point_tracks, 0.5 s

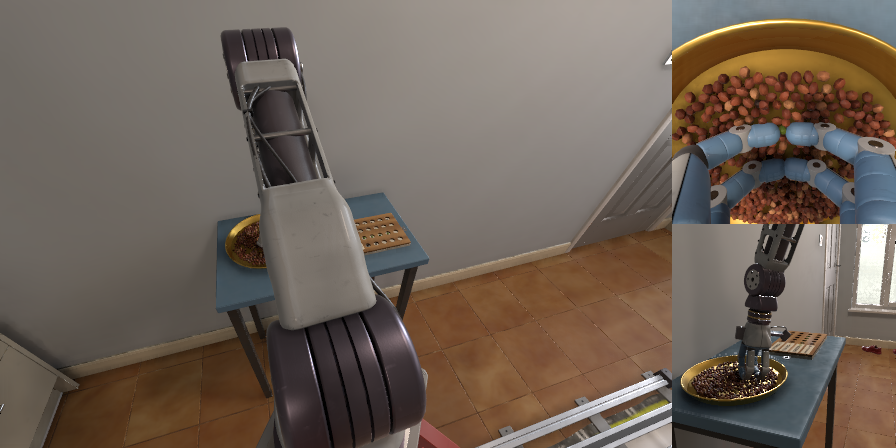R -203 72 976, -15 67 73, -55 56 -63, 4, tips 18 -10 129, 18 10 129, -18 6 132, -18 -6 132. Head -69 42. Camera 707, 0 -75 -66
0: (274.3, 220.4, 0.888)
1: (276.7, 242.4, 0.983)
2: (271.7, 246.8, 0.968)
3: (0.018, -0.010, 0.129)
4: (0.018, 0.010, 0.129)
5: (-0.018, 0.006, 0.132)
6: (-0.018, -0.006, 0.132)
head: (-1.198, 0.727)

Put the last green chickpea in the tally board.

0: (274.4, 220.9, 0.890)
1: (276.3, 243.2, 0.983)
2: (272.2, 246.8, 0.971)
3: (0.018, -0.008, 0.129)
4: (0.018, 0.006, 0.129)
5: (-0.018, -0.001, 0.128)
6: (-0.018, 0.001, 0.127)
